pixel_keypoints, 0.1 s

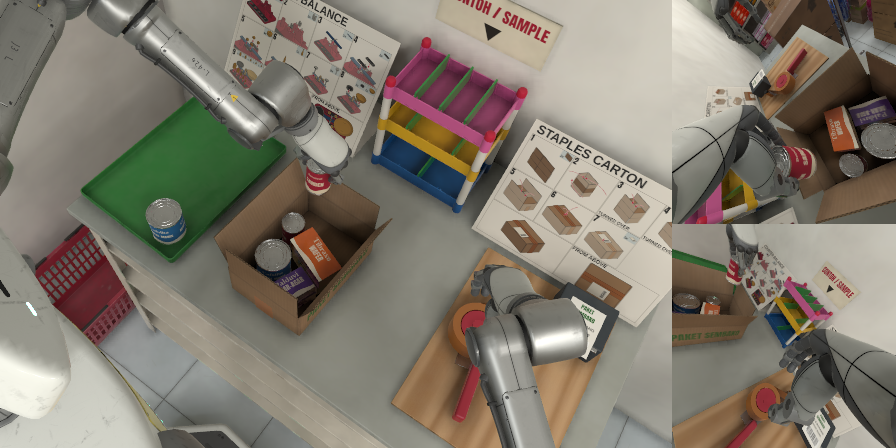R 245 145 980, -6 50 86, 2 -86 50, 59, tips 12 13 134, 25 88 136, 7 89 136, -12 89 131. L -32 -103 1141, -11 20 97, -84 -54 1, 31, tips 13 -17 134, 16 -79 135, 7 -49 68, -11 -46 60. Base. Camera 2024, 6 -50 -86

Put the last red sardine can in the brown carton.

R667583500648664499643594501t500500500i500500500r500500500 L488395508475416507491430508t499478496i503523494m500500500r500500500 B500500500
